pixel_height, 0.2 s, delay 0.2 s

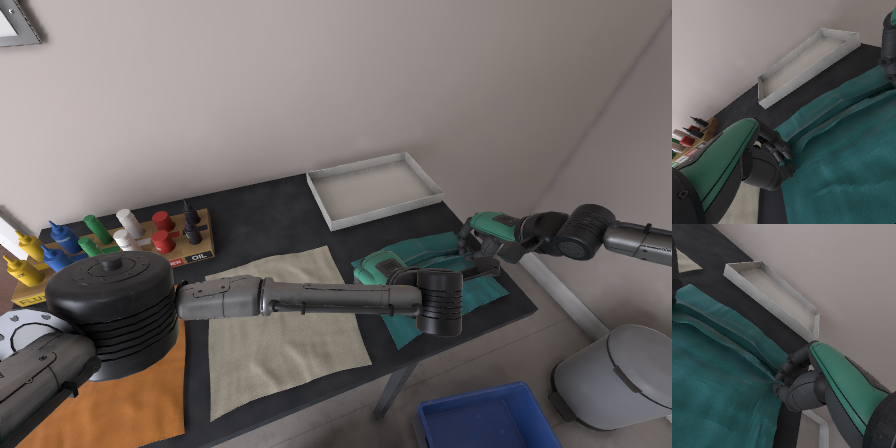R 280 496 377, -7 100 6, -40 -8 91, 0, tips 18 40 123, 22 54 124, 7 50 120, -10 42 60, -22 40 55. L 96 495 290, 2 99 10, 41 9 -91, 7, tips 16 -36 124, 21 -55 125, 4 -60 126, -10 -40 66, -21 -39 60. Base. Head -9 41. Camera 511, 1 74 68, 100 -2 0

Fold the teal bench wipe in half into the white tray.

R467254012500500500500t500519492i499490496m498491495r500500500l500500500 L382289013500500500493t503478492i499510496m501519489r500500500l500500500 B500500500 E499500
